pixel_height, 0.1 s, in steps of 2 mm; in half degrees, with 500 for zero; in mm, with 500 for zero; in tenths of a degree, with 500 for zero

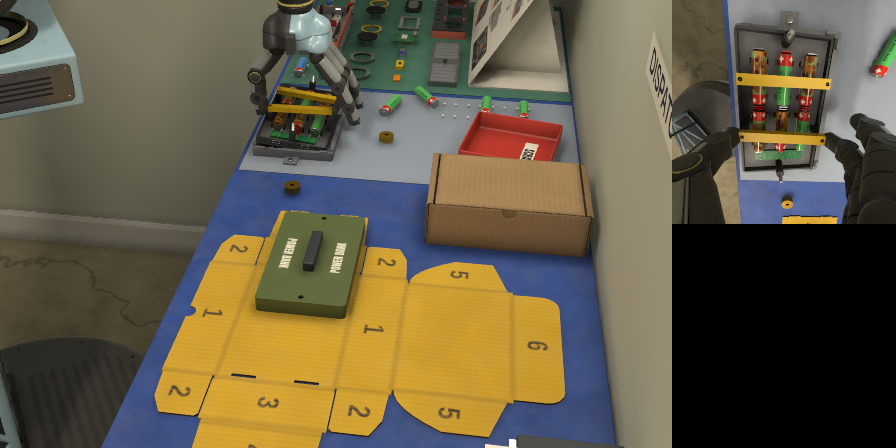R -63 728 1431, 2 100 0, 99 -2 -15, 108, tips 0 -69 176, 30 95 176, 0 63 178, -30 96 176. Base. Camera 1610, 0 57 82, 100 0 0

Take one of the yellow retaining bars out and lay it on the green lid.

R300096450500500502485t500521500i500500500m500466497r500500500 B500500500
